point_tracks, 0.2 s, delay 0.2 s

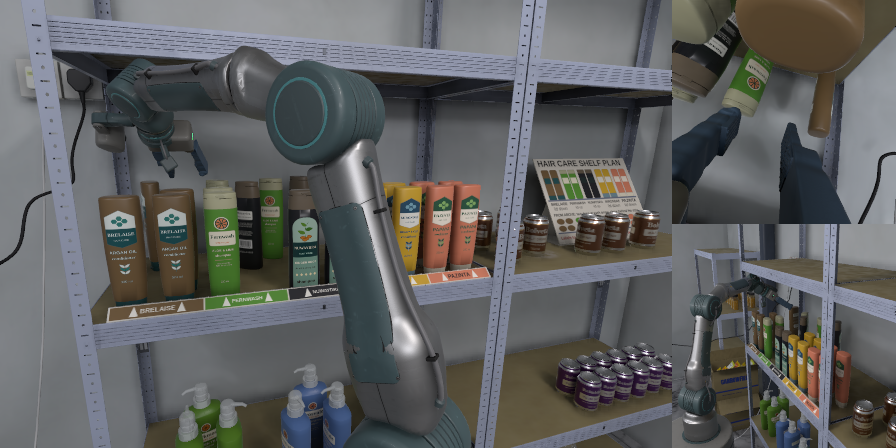R -365 -123 834, -18 39 90, -98 5 -21, 53. Base. Camera 1333, 1 -98 -22
0: (159.5, 136.4, 0.726)
1: (190.0, 167.9, 0.842)
2: (155.5, 168.7, 0.827)
base: (0.000, 0.000, 0.000)

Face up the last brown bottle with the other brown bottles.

0: (144.0, 136.2, 0.738)
1: (162.7, 167.4, 0.854)
2: (126.7, 168.6, 0.819)
